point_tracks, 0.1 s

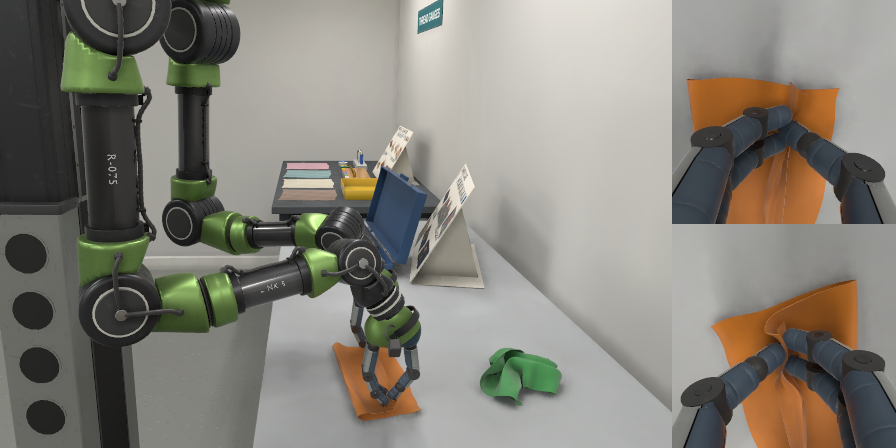R 86 278 985, -4 97 24, -100 -3 -5, 0, tips 0 -7 146, 12 8 148, -12 7 148. L 70 233 1166, -4 97 24, 99 2 10, 0, tips 0 5 145, 12 -3 147, -12 -4 146. Base. Camera 1351, 1 -97 -24
0: (391.9, 323.7, 0.957)
1: (393.2, 391.4, 0.985)
2: (381.2, 391.2, 0.984)
3: (0.000, -0.007, 0.146)
4: (0.012, 0.008, 0.148)
5: (-0.012, 0.007, 0.148)
10: (374.3, 284.0, 1.138)
11: (376.0, 342.0, 1.167)
12: (365.9, 342.0, 1.165)
13: (0.000, 0.005, 0.145)
14: (0.012, -0.003, 0.147)
15: (-0.012, -0.004, 0.146)
base: (0.000, 0.000, 0.000)

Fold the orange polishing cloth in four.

0: (387.1, 312.8, 0.951)
1: (390.1, 381.0, 0.980)
2: (378.0, 381.0, 0.979)
3: (0.000, 0.018, 0.132)
4: (0.012, -0.012, 0.138)
5: (-0.012, -0.013, 0.138)
10: (369.7, 274.2, 1.133)
11: (372.9, 332.6, 1.162)
12: (362.6, 332.8, 1.160)
13: (0.000, -0.017, 0.133)
14: (0.012, 0.015, 0.138)
15: (-0.012, 0.012, 0.138)
